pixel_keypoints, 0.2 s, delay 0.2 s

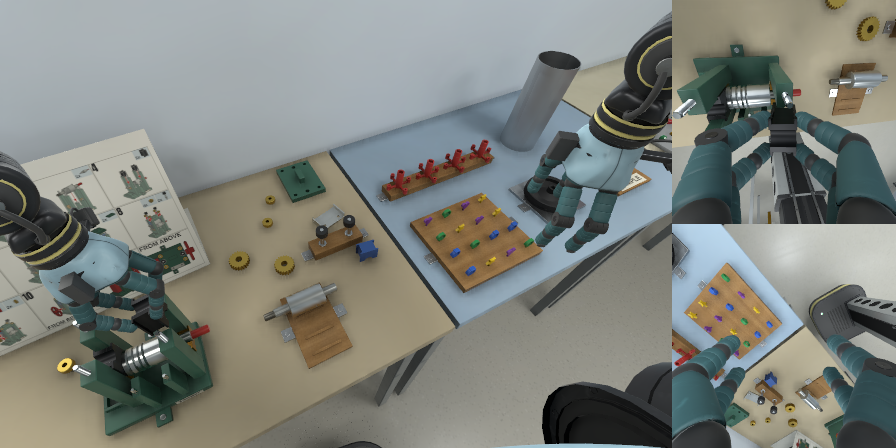R 305 -16 466, 0 62 78, -24 76 -60, 83, tips 19 -50 131, 19 50 131, -19 50 131, -19 -50 131. L -267 114 457, 21 65 73, 89 -43 13, 19, tips 19 17 130, 19 -19 131, -19 -18 131, -19 17 130. Base. Camera 1484, 0 -62 -78

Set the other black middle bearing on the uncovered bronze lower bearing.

R770378500709443503722527497t500500500i500500500m500500500r500500500 L256549498321617507304628506t500468481i500549458m500548460r500454464
